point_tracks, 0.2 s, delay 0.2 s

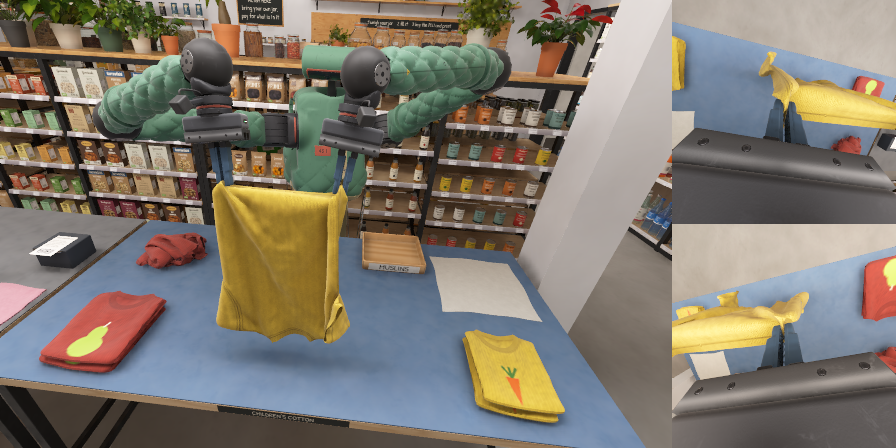R -220 -87 625, 7 97 23, -99 5 9, 4. L 9 -68 612, -21 94 25, -97 -22 3, 5. Base. Camera 711, 5 -87 -49
0: (214.3, 115.1, 0.598)
1: (229.8, 178.5, 0.624)
2: (217.9, 179.3, 0.627)
10: (353.4, 124.2, 0.582)
11: (333.3, 186.3, 0.613)
12: (345.8, 189.1, 0.612)
base: (0.000, 0.000, 0.000)

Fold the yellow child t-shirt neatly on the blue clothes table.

0: (214.3, 115.0, 0.598)
1: (230.3, 178.3, 0.625)
2: (217.4, 179.1, 0.627)
10: (353.4, 124.1, 0.582)
11: (333.1, 186.2, 0.613)
12: (346.3, 189.1, 0.612)
